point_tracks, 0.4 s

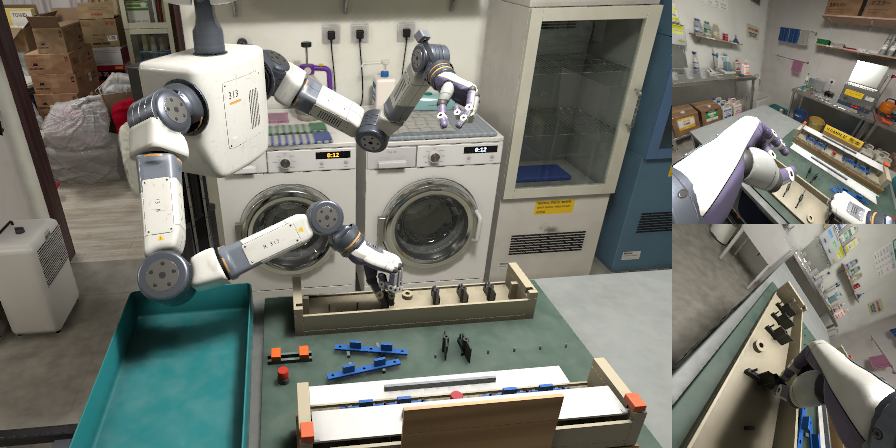R 107 159 1095, 14 97 21, 99 -13 -5, 0, tips 14 39 125, 16 54 126, 6 44 65, -10 41 58, -21 41 52. L 248 -216 1117, -30 89 -34, -85 -9 52, 8, tips 15 -30 125, 15 -63 126, 6 -43 74, -10 -41 66, -21 -39 60. Camera 717, -1 -88 -47
0: (379.4, 243.9, 1.070)
1: (381.6, 299.6, 1.095)
2: (391.1, 298.4, 1.094)
3: (0.014, 0.039, 0.125)
4: (0.016, 0.054, 0.126)
5: (0.006, 0.044, 0.065)
6: (-0.010, 0.041, 0.058)
7: (-0.021, 0.041, 0.052)
10: (463.7, 76.6, 1.158)
11: (444.9, 121.6, 1.125)
12: (457.6, 121.4, 1.110)
13: (0.015, -0.030, 0.125)
14: (0.015, -0.063, 0.126)
15: (0.006, -0.043, 0.074)
16: (-0.010, -0.041, 0.066)
17: (-0.021, -0.039, 0.060)

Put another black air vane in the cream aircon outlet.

0: (379.5, 244.4, 1.070)
1: (379.4, 300.3, 1.096)
2: (393.5, 298.6, 1.094)
3: (0.015, 0.029, 0.124)
4: (0.015, 0.064, 0.125)
5: (0.006, 0.044, 0.071)
6: (-0.010, 0.041, 0.062)
7: (-0.021, 0.041, 0.055)
10: (463.9, 76.6, 1.158)
11: (445.1, 121.6, 1.125)
12: (457.8, 121.5, 1.110)
15: (0.006, -0.044, 0.074)
